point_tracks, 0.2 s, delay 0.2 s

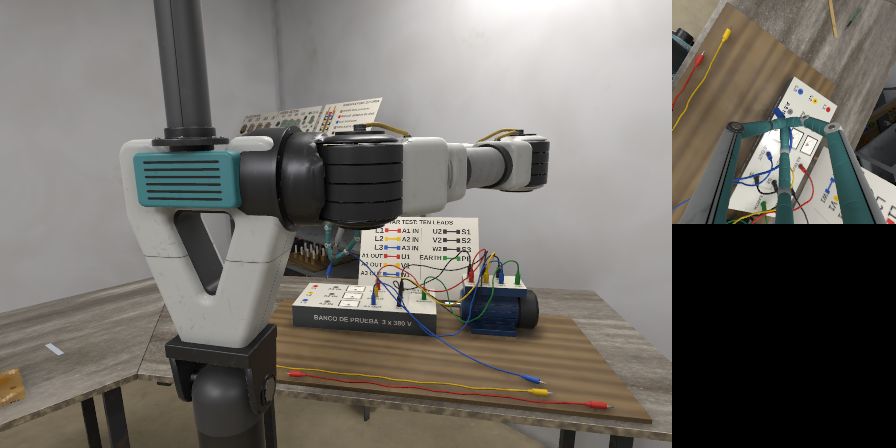R -7 94 1105, -27 87 41, 22 -36 91, 0, tips 0 -2 200, 4 5 200, -4 4 201. Base. Camera 1461, -3 -98 -21
0: (344.7, 219.2, 1.055)
1: (331.8, 258.5, 1.096)
2: (333.4, 255.3, 1.114)
3: (0.000, -0.002, 0.200)
4: (0.004, 0.005, 0.200)
5: (-0.004, 0.004, 0.201)
base: (0.000, 0.000, 0.000)

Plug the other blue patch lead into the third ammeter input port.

0: (339.9, 221.2, 1.076)
1: (332.6, 265.0, 1.105)
2: (330.6, 247.6, 1.173)
3: (0.000, 0.031, 0.184)
4: (-0.034, -0.020, 0.176)
5: (0.035, -0.020, 0.176)
